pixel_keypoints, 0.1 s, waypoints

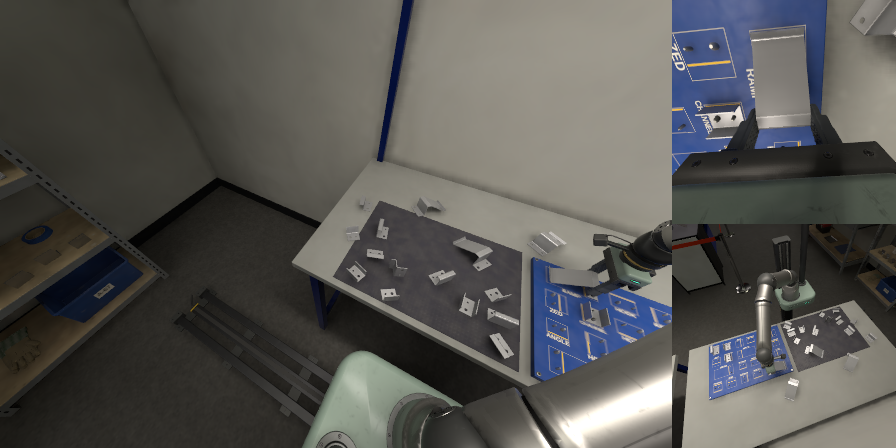R 747 170 652, 0 64 77, 48 -67 56, 57. Base. Camera 660, 0 -64 -77

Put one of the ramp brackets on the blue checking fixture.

R795554499755604494751568504 B500500500
